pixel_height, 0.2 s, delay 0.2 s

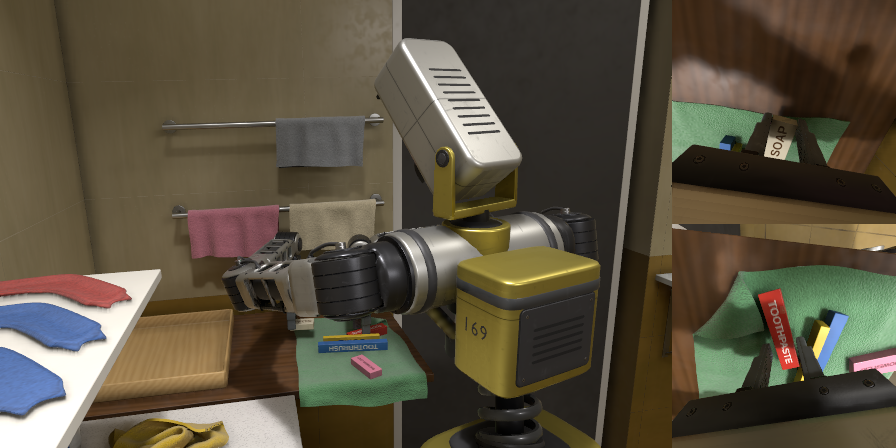R 49 534 1132, 0 100 0, 47 0 -88, 34. L -130 521 1149, 0 100 0, -4 0 100, 34. Base. Camera 571, -1 23 97, 100 3 0

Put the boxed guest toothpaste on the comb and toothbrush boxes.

R361329027 L291320049500500500495 B500500500
